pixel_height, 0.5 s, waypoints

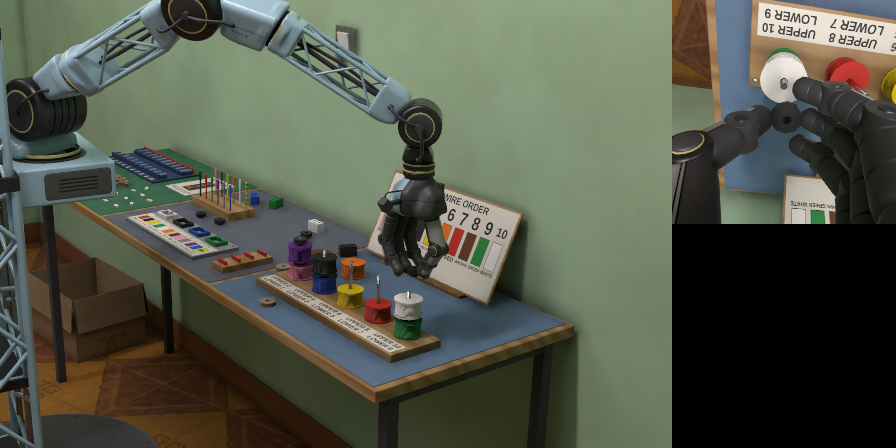R 161 661 1799, 0 100 0, -65 1 76, 24, tips 0 -22 175, 30 16 176, 0 25 178, -30 17 177. Base. Camera 821, 0 31 95, 100 -1 0

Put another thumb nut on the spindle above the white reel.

R409274143502500501485t500505498i500500500m500490497r500501500 B500500500
